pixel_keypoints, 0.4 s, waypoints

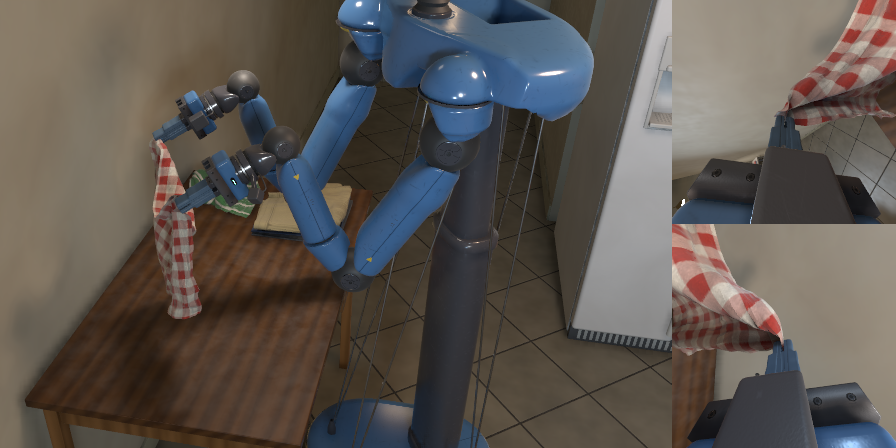R -404 -200 1675, -85 52 -4, -39 -68 -62, 2. L -298 -40 1426, -86 52 -3, 39 68 62, 2. Base. Camera 2041, 3 -84 -54

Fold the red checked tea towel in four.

R368343517332396525324384523 L402448502358507509353501511 B500500500
